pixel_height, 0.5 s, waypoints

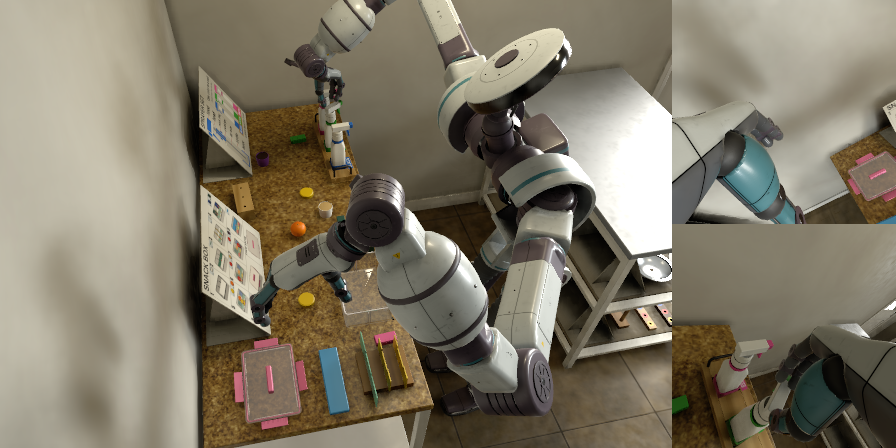R -58 1145 1709, 1 100 0, 62 0 78, 38, tips 21 29 153, 34 87 154, 9 88 154. L -75 764 530, 0 100 0, 98 0 21, 119, tips 21 14 152, 30 -130 154, 6 -130 154. Base. Camera 1398, -2 73 68, 100 3 0

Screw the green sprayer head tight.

R328099253500372500499t500500500i501501500m500500500 L304302634 B500500500
